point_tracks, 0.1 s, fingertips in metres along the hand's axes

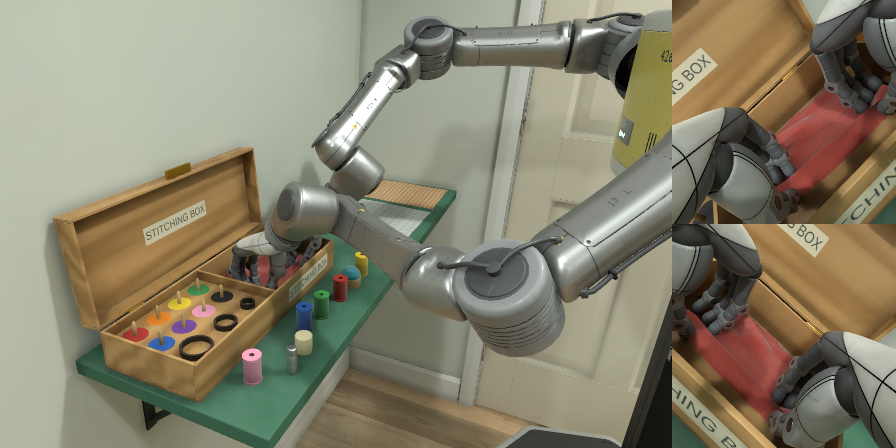R -79 77 1033, -8 91 40, -97 -17 18, 9, tips 17 41 132, 24 65 135, 6 68 135, -11 66 131. L -139 122 924, -8 90 42, 80 31 -52, 14, tips 17 -39 132, 24 -69 135, 6 -71 135, -11 -67 132. Base. Camera 498, 3 -92 -39
0: (300.1, 206.6, 0.985)
1: (303.7, 261.2, 1.031)
2: (290.3, 258.7, 1.036)
3 thumb: (0.017, 0.041, 0.132)
4 index: (0.024, 0.065, 0.135)
5 middle: (0.006, 0.068, 0.135)
6 ring: (-0.011, 0.066, 0.131)
10: (261.2, 230.7, 0.873)
11: (267.1, 292.0, 0.915)
12: (253.8, 285.0, 0.933)
13 thumb: (0.017, -0.039, 0.132)
14 index: (0.024, -0.069, 0.135)
15 middle: (0.006, -0.071, 0.135)
16 ring: (-0.011, -0.067, 0.132)
base: (0.000, 0.000, 0.000)

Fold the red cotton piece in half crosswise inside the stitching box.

0: (300.1, 207.6, 0.986)
1: (305.4, 262.4, 1.031)
2: (288.7, 259.2, 1.037)
3 thumb: (0.016, 0.035, 0.134)
4 index: (0.025, 0.067, 0.135)
6 ring: (-0.012, 0.066, 0.131)
10: (260.7, 232.0, 0.873)
11: (264.3, 291.9, 0.918)
12: (255.9, 287.6, 0.929)
13 thumb: (0.017, -0.048, 0.129)
14 index: (0.024, -0.062, 0.133)
15 middle: (0.006, -0.066, 0.134)
